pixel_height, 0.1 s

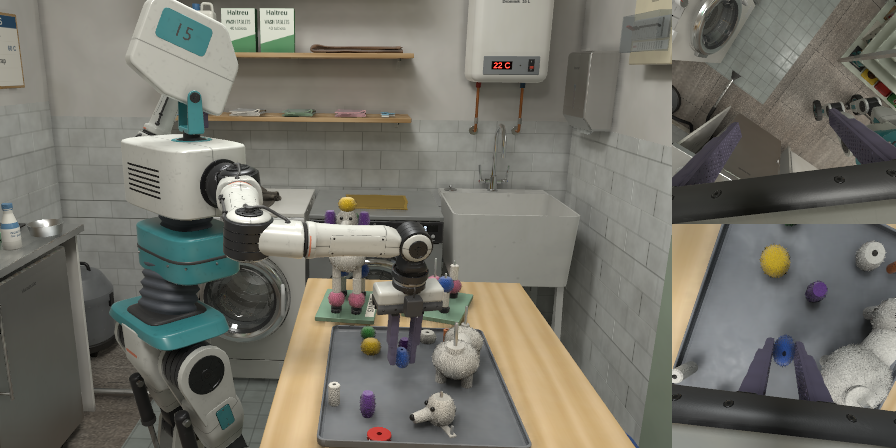R 136 563 1088, -3 99 17, 98 0 20, 29. L -484 184 2041, 0 100 0, 68 0 -73, 128. Base. Camera 621, 0 25 97, 100 -1 0

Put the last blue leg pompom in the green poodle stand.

R401340084508496502497 L193122437 B500500500
